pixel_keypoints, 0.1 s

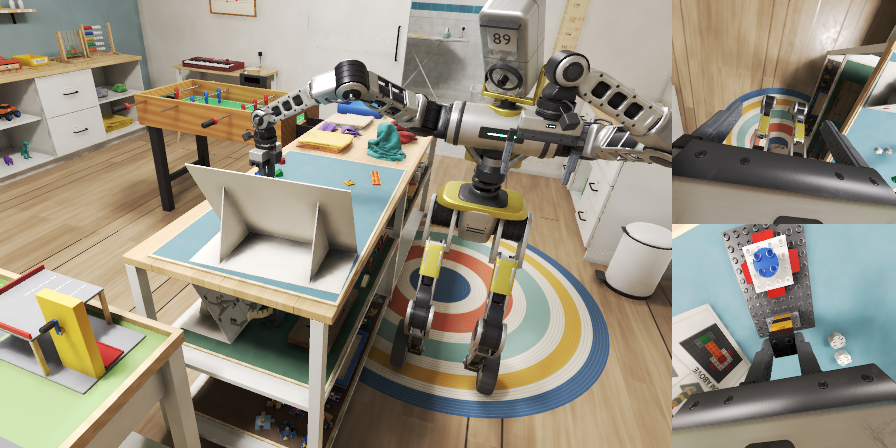R -216 -128 1305, -4 87 50, 43 -43 79, 31. L 419 -108 875, -5 87 50, -94 -21 27, 110. Base. Camera 667, 5 -87 -50

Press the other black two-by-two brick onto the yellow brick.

R429386501429441510432438492 L713338500 B500500500
